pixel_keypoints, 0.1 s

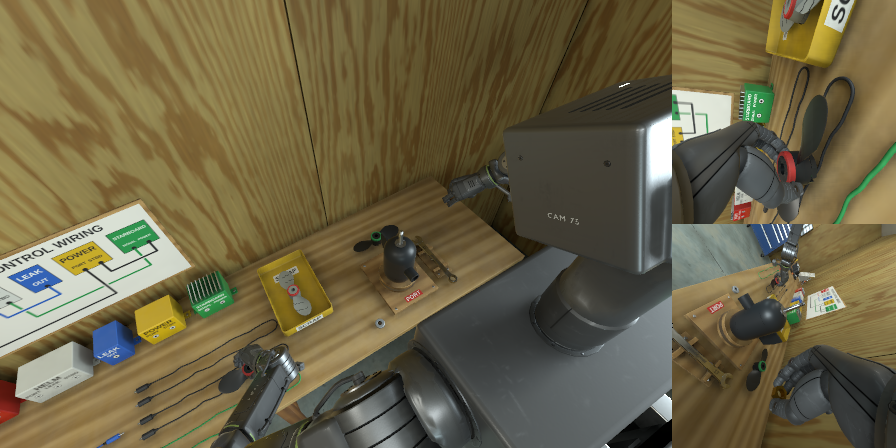R 356 -69 983, -11 28 95, -95 27 -19, 11, tips 12 27 104, 20 51 104, 5 51 105, -8 36 47, -19 35 43. L -242 405 903, -43 76 48, 48 64 -60, 31, tips 13 -18 104, 19 -63 105, 4 -60 106, -11 -55 102, -23 -57 92. Base. Camera 976, -10 -63 -77

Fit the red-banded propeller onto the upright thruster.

R635442500618464499612466501t501510497i499497500m500494498r500500501l500500500 L428665467415712475411694467t502472491i499518495m500511497r500500500l500500500 B500500500
